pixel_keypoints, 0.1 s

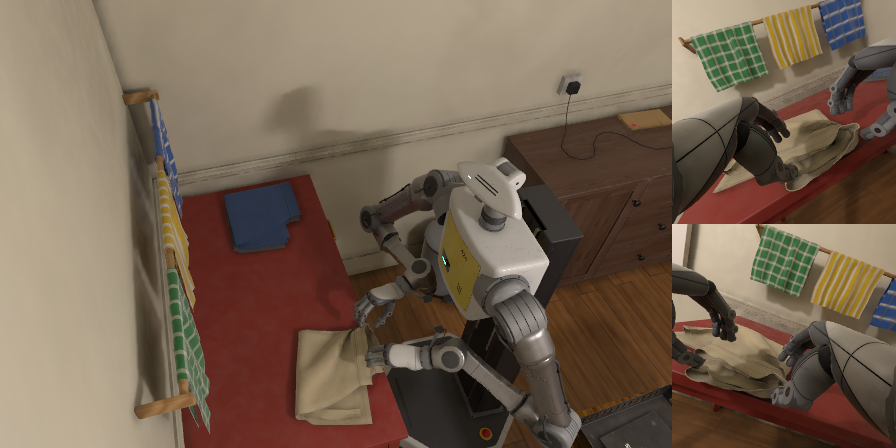R 106 316 1704, -39 87 31, -85 -21 -48, 46, tips 14 20 134, 25 82 135, 6 82 135, -11 82 131. L 130 405 1623, -51 37 77, 86 26 44, 46, tips 13 -20 135, 25 -81 135, 7 -82 135, -12 -82 131. Base. Camera 2328, 0 -68 -74

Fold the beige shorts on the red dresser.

R548599498540647497525644500t500500500i500500500m500500500r500500500 L565685499551699500532694497t501499500i500500500m500500500r500500500 B500500500
